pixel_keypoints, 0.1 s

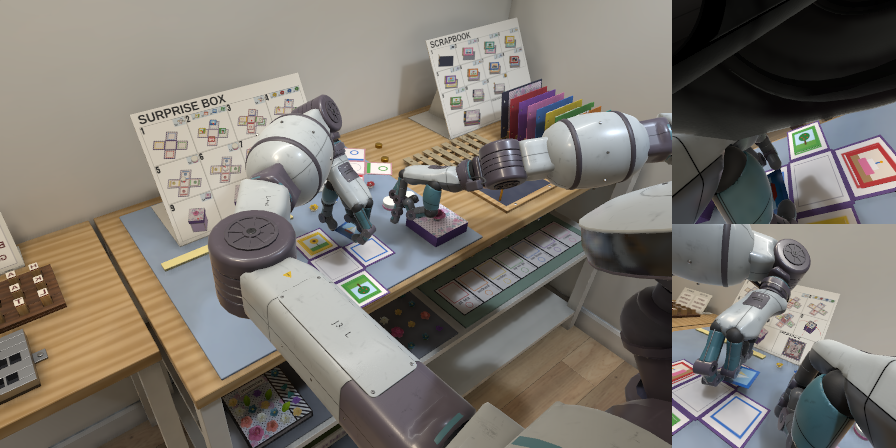R 138 -16 1110, -44 76 48, -70 -62 35, 0, tips 29 54 100, 26 59 153, 8 54 93. L 20 24 1074, -5 83 56, -75 -40 53, 28, tips 24 -25 134, 25 -91 135, 9 -55 84. Base. Camera 1548, 0 -79 -61

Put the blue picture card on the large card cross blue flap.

R588423500t500501500i500500500m500500499 L530451500519517497528529501t500497499i500503499m500500500 B500500500
